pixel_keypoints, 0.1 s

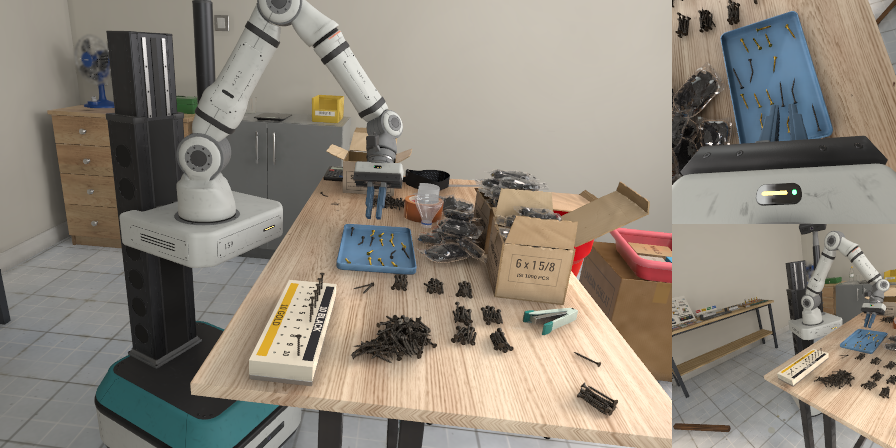R 88 -25 1148, -14 95 -28, -97 -7 25, 12. Base. Camera 412, 4 -94 -33

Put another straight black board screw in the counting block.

R544420519544487511531485509 B500500500
